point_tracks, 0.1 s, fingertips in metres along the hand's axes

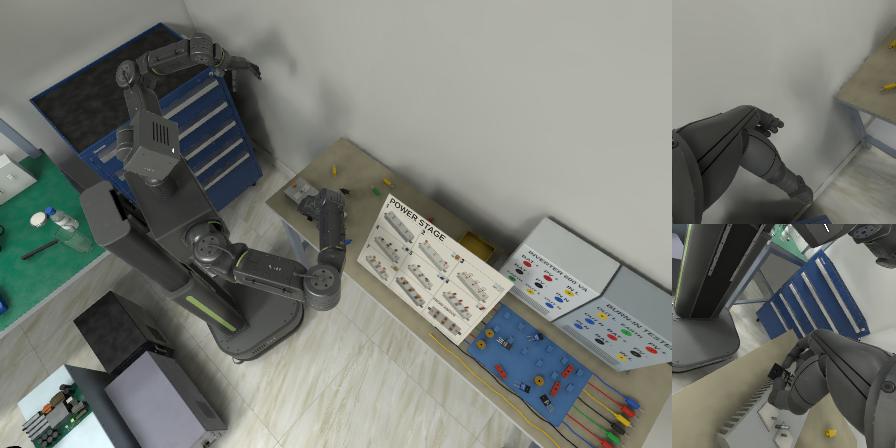R -89 -26 1295, 12 37 92, -91 -34 25, 8, tips 15 24 91, 15 52 91, 6 37 54, -9 36 48, -18 35 44. L -316 -500 1310, 6 47 88, -83 52 -22, 81, tips 13 10 103, 18 -89 104, 3 -90 105, -11 -90 102, -24 -88 86. Base. Camera 1211, -7 -47 -88
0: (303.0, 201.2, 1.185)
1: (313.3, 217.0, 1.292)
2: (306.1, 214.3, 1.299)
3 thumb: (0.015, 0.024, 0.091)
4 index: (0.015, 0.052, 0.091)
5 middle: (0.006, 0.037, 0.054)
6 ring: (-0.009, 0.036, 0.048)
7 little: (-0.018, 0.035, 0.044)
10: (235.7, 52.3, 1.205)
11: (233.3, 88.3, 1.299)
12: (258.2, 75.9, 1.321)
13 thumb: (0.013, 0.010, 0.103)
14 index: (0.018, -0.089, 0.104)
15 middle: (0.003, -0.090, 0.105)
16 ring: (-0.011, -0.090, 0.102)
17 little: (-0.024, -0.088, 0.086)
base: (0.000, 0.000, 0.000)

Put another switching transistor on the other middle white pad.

0: (303.1, 201.4, 1.184)
1: (312.3, 216.8, 1.292)
2: (307.2, 214.9, 1.297)
3 thumb: (0.015, 0.027, 0.089)
4 index: (0.016, 0.047, 0.089)
7 little: (-0.018, 0.034, 0.045)
10: (235.6, 52.4, 1.204)
11: (233.2, 88.4, 1.299)
12: (258.2, 76.0, 1.320)
base: (-0.001, 0.021, -0.005)
